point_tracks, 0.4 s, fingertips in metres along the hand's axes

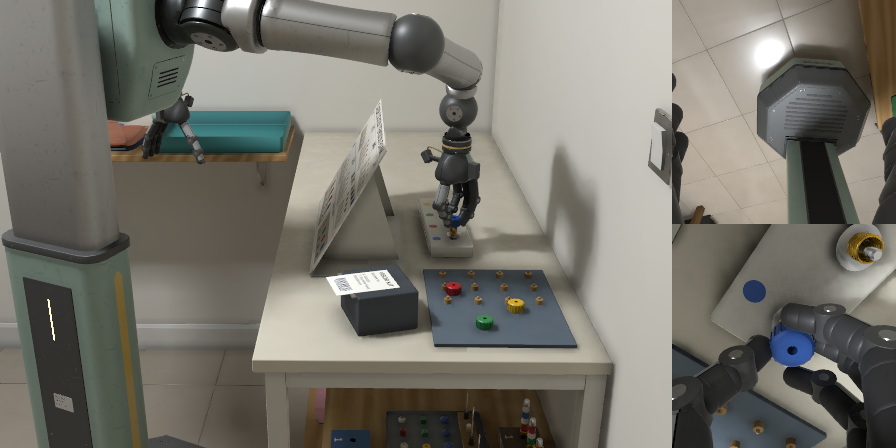R 247 -13 1764, 1 93 37, 73 -26 63, 24, tips 0 -16 144, 23 7 143, 0 25 148, -23 5 143. L -402 -174 2090, 1 93 37, 90 16 -41, 126, tips 0 76 145, 23 -74 147, 0 -74 147, -23 -74 147. Base. Camera 721, -1 -93 -37
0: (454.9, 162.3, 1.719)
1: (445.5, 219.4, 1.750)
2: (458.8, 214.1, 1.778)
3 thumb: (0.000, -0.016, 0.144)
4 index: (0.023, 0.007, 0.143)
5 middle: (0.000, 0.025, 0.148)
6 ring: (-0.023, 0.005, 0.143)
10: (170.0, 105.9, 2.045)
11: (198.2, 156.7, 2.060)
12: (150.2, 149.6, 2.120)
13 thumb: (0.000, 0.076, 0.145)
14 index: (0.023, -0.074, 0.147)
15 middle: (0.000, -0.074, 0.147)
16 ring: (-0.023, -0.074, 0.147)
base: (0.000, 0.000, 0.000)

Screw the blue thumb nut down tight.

0: (454.0, 162.0, 1.721)
1: (446.5, 217.9, 1.758)
2: (456.5, 214.9, 1.773)
3 thumb: (0.000, -0.003, 0.139)
4 index: (0.023, 0.006, 0.142)
5 middle: (0.000, 0.003, 0.140)
6 ring: (-0.023, 0.006, 0.143)
10: (169.9, 105.9, 2.046)
11: (198.1, 156.7, 2.060)
12: (150.1, 149.6, 2.120)
